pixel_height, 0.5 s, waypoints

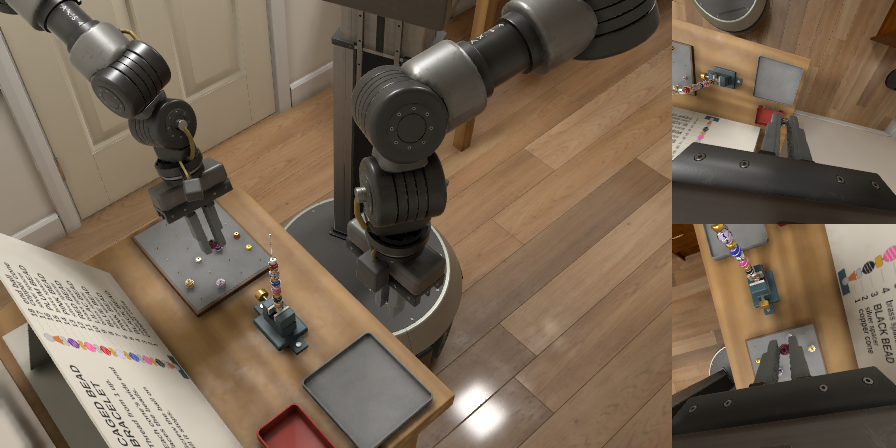R -196 926 713, 25 91 -32, -79 0 -61, 15. L 63 767 500, -1 100 0, 67 1 -74, 11. Base. Camera 1045, 0 78 63, 100 0 0

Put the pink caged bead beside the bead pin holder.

R207263040500500500494 L389300277500500500490 B500500500
